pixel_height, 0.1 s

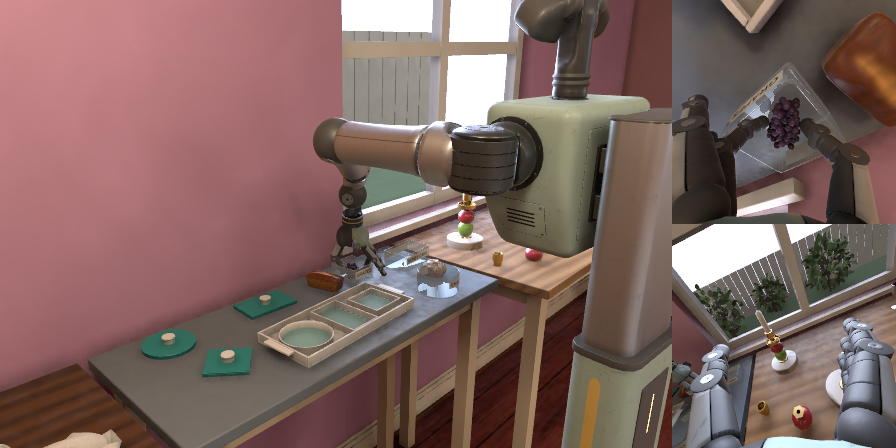R 668 357 1593, -61 7 79, 77 30 57, 126, tips 0 -75 145, 23 74 147, 0 74 147, -23 74 147. L 40 603 1473, 0 99 14, -100 0 -1, 35, tips 0 28 145, 23 -88 141, 0 -25 147, -23 -87 141. Base. Camera 631, 0 30 95, 100 1 0

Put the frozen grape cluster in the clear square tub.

R563173274500500500500i500500500m500500500r500500500 L352267030500500500503t500501500i500502502m500499500r500499500 B500500500
